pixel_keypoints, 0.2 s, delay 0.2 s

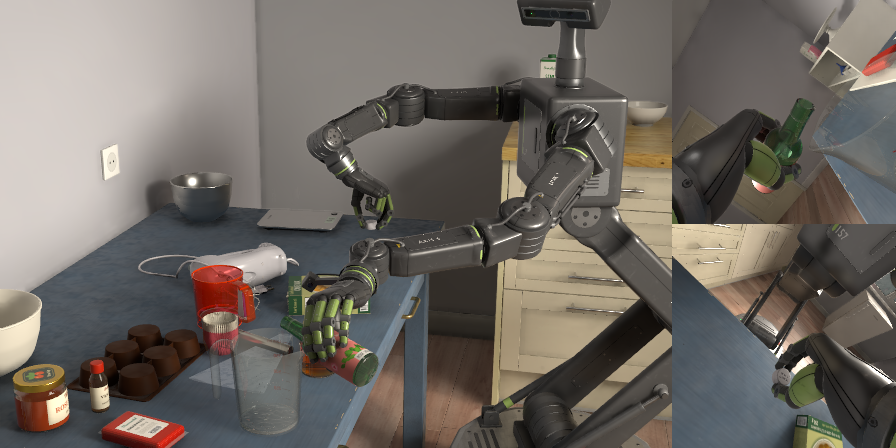R 83 -2 2159, 2 96 30, 100 0 -6, 19, tips 14 27 124, 24 61 125, 7 62 125, -10 43 56, -22 42 51. L -18 200 1404, -5 90 -44, 47 41 78, 32, tips 19 -18 124, 24 -62 125, 4 -68 125, -12 -72 121, -28 -67 109. Camera 753, -1 -96 -29

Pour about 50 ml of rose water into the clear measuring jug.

R534422500529497500540497500t503522493i498490497m499490496r500499500l500500500 L488584503494696493482684502t500456483i496523491m500513496r500505499l501502500
